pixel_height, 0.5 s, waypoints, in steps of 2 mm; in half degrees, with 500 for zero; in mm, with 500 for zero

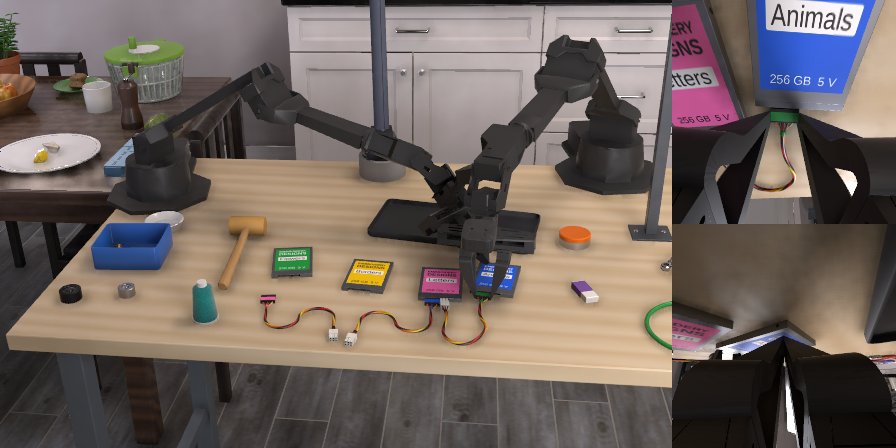R 227 712 1319, 50 67 -55, 74 0 67, 0. L 208 720 1217, -5 99 -16, 95 0 -31, 23. Camera 1534, -2 44 90, 100 4 0

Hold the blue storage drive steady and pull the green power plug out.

R486255407501498501500 L483291407500499500495
